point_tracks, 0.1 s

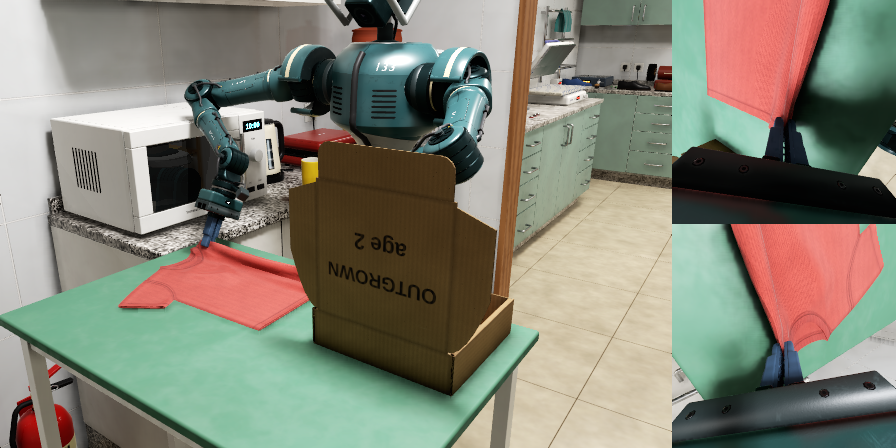R -313 45 1415, -28 96 -8, -52 -22 -82, 4. L -39 111 1233, -28 96 -7, 53 21 82, 4. Base. Camera 528, 0 -95 -32
0: (221.6, 194.6, 1.425)
1: (210.3, 242.4, 1.425)
2: (203.4, 240.5, 1.405)
10: (332.3, 221.0, 1.242)
11: (319.6, 275.8, 1.243)
12: (313.4, 274.3, 1.223)
base: (0.000, 0.000, 0.000)

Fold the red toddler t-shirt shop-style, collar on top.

0: (221.5, 194.4, 1.427)
1: (209.9, 242.1, 1.426)
2: (203.6, 240.3, 1.408)
10: (331.9, 220.0, 1.243)
11: (318.8, 274.7, 1.243)
12: (313.3, 273.2, 1.226)
